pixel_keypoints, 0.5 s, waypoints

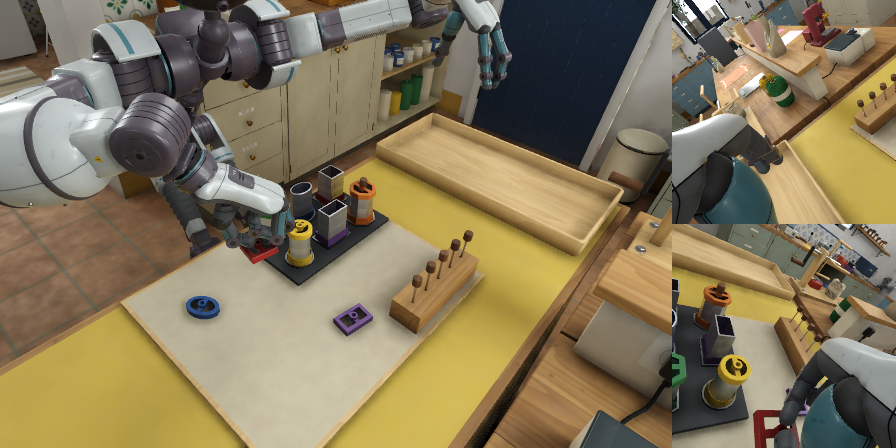R -125 36 740, -1 77 64, 99 -6 9, 1, tips 24 41 134, 28 68 136, 9 56 79. L 275 -334 966, -4 76 64, -62 -52 58, 119, tips 21 14 152, 30 -130 154, 6 -130 154. Camera 651, 4 -76 -64

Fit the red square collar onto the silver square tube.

R454385625454470614462469613t500506497i501493496m500500500 L639180500
